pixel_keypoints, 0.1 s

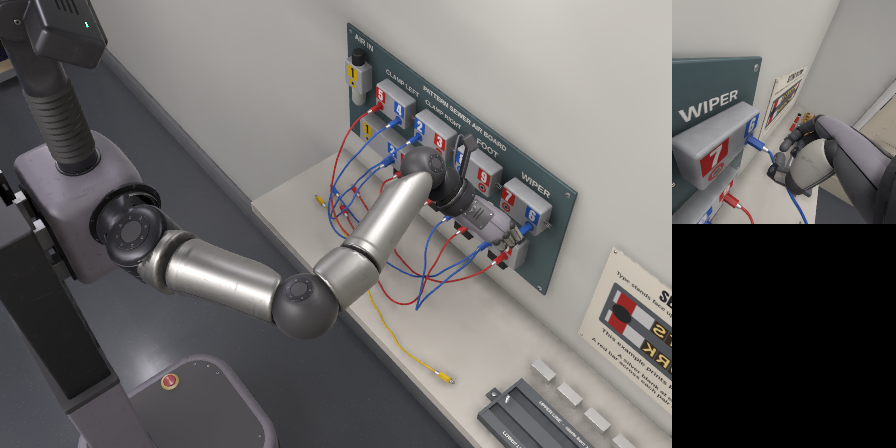R 283 17 1251, 46 33 82, 62 54 -57, 0, tips 15 31 89, 16 47 90, 5 37 62, -9 34 55. Base. Camera 1269, -4 -63 -77

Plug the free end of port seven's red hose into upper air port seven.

R619454493635488496645496496t501512493i502488493m500500498r500500498 B500500500
